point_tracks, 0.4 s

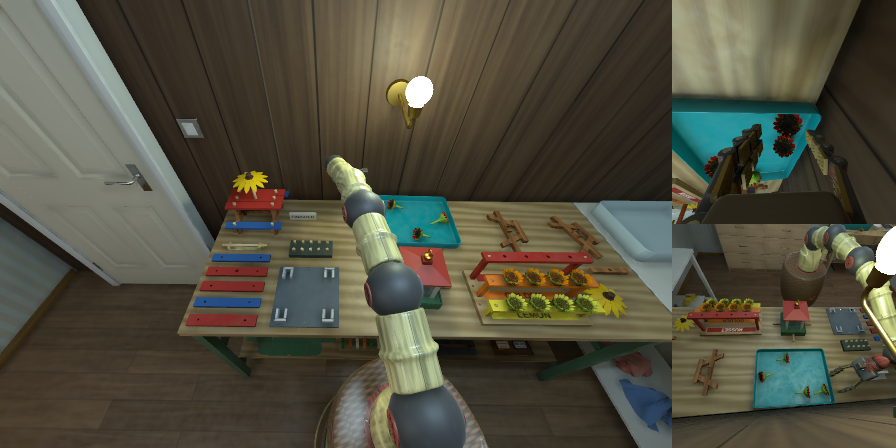R 143 -124 1220, 54 40 74, -16 -81 56, 70. Base. Camera 926, 0 -67 -75
0: (352.7, 184.5, 1.131)
1: (366.9, 204.5, 1.195)
2: (362.6, 190.5, 1.245)
base: (0.000, 0.000, 0.000)

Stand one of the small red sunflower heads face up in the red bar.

0: (353.0, 186.1, 1.146)
1: (367.4, 205.1, 1.211)
2: (362.4, 191.2, 1.261)
